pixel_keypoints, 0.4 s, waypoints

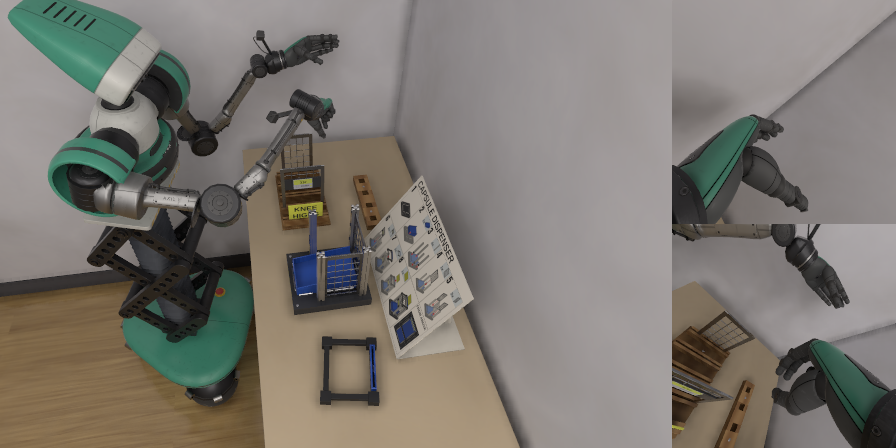R -40 -278 1427, 30 54 79, -7 -81 58, 19, tips 15 30 124, 24 63 125, 6 64 125, -10 40 66, -21 39 59. L -28 -540 1499, 91 25 -32, -38 79 -48, 96, tips 15 12 123, 21 -106 124, 4 -106 125, -13 -107 122, -28 -104 102. Base. Camera 1209, 3 -66 -75

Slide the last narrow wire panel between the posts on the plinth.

R448292551465341548463326550t500499500i500500500m500500500r500500499l500500500 L456232500 B500500500
